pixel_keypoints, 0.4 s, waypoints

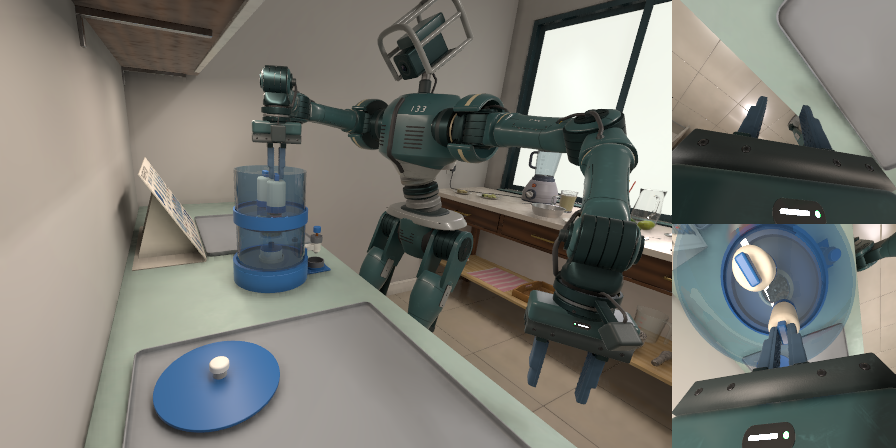R -145 -122 789, -6 96 29, 96 -3 29, 11. L 308 222 452, -7 96 28, -88 -19 44, 46. Base. Camera 407, 6 -96 -28

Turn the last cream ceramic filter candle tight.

R440347500427424483451423516 L743623499692722500748751500
